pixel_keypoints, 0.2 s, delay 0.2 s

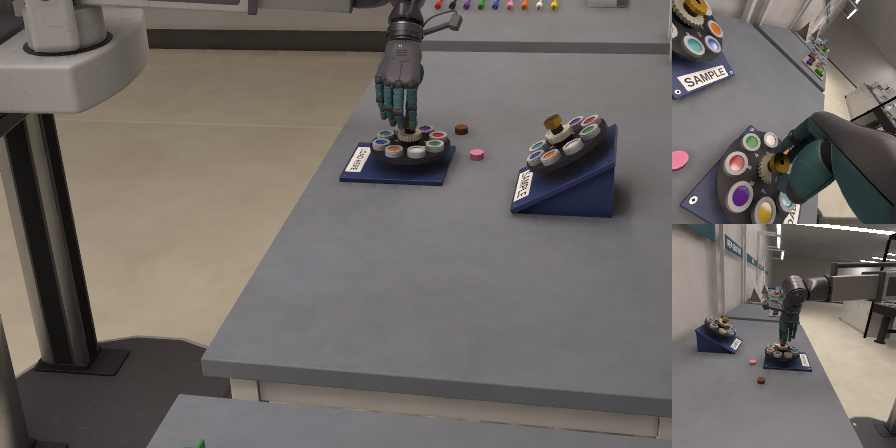R 130 -187 1987, 6 89 45, -23 45 -86, 20, tips 11 29 122, 24 65 123, 3 64 123, -12 59 119, -27 61 108. Base. Camera 831, -7 -89 -45

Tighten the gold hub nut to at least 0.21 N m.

R571245500573335501572349498t500498499i501503500m500502500r500503500l500503500 B500500500
